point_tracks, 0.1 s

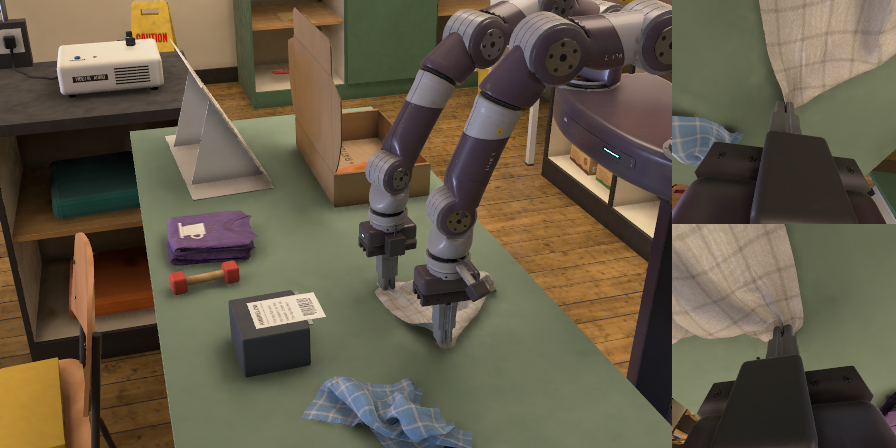R 94 107 1518, 1 88 47, -94 16 -29, 2. L 175 179 1334, 0 89 46, 97 -11 20, 1. Base. Camera 815, -1 -89 -47
0: (386.8, 223.4, 1.462)
1: (391.1, 279.2, 1.521)
2: (380.0, 281.4, 1.515)
10: (446.1, 269.0, 1.279)
11: (447.9, 331.3, 1.336)
12: (435.7, 333.0, 1.332)
base: (0.000, 0.000, 0.000)

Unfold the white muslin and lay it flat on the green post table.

0: (387.2, 223.1, 1.462)
1: (392.1, 278.7, 1.522)
2: (379.9, 281.1, 1.514)
10: (445.5, 267.6, 1.278)
11: (447.0, 330.1, 1.335)
12: (435.5, 331.7, 1.331)
